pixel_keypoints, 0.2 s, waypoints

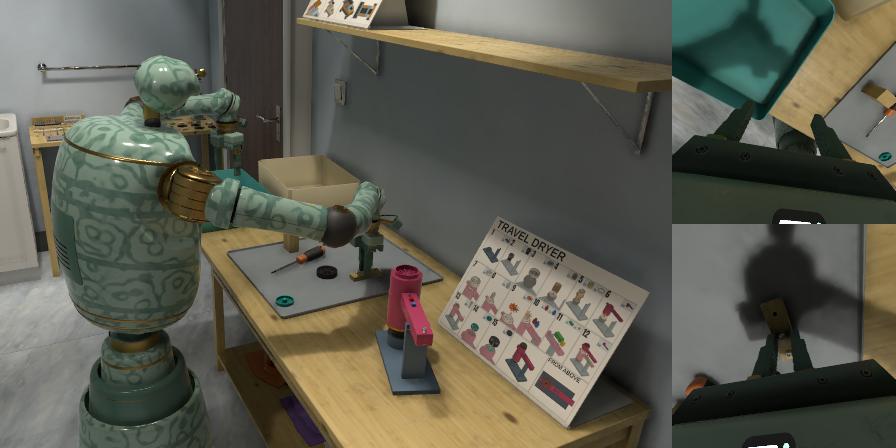R 82 125 1716, -3 92 38, 41 36 -84, 19. L -343 -176 1946, -3 93 38, 74 27 -61, 80. Base. Camera 792, 3 -93 -38

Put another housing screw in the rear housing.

R530506501525560500531569500 L391361500402422500382411500 B500500500
